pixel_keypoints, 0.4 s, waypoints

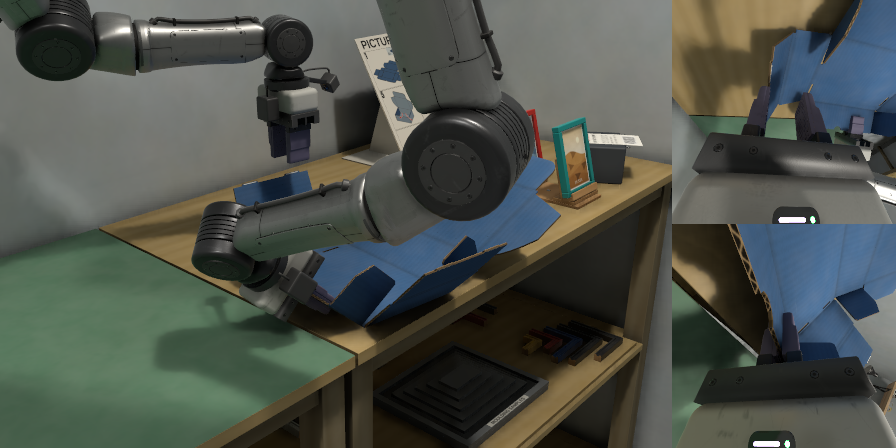R -24 99 1001, 60 46 66, 52 -85 11, 3. L -74 -116 1209, 2 93 36, 62 27 -74, 34. Base. Camera 488, -2 -93 -37

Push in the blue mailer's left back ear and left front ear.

R421554500478620500485602500 L454277497466395496450384498 B500500500
